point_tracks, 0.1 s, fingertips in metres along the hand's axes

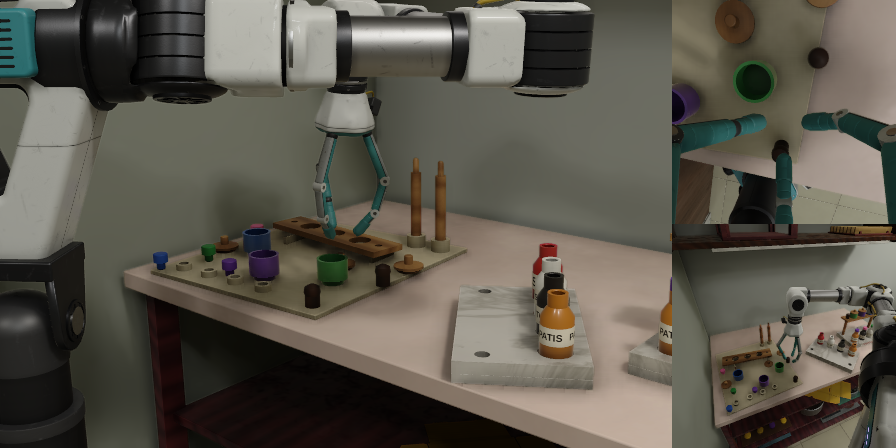R 6 4 1341, -4 96 29, 47 28 -84, 37, tips 0 -25 200, 22 13 200, -22 12 200. Base. Camera 467, -3 -97 -26
0: (342.7, 146.8, 1.306)
1: (330.3, 220.6, 1.365)
2: (348.7, 231.3, 1.317)
3 thumb: (0.000, -0.025, 0.200)
4 index: (0.022, 0.013, 0.200)
5 middle: (-0.022, 0.012, 0.200)
base: (0.000, 0.000, 0.000)

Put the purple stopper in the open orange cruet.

0: (298.7, 151.3, 1.345)
1: (286.6, 224.1, 1.400)
2: (310.0, 232.7, 1.359)
3 thumb: (0.000, -0.025, 0.199)
4 index: (0.022, 0.012, 0.200)
5 middle: (-0.022, 0.013, 0.200)
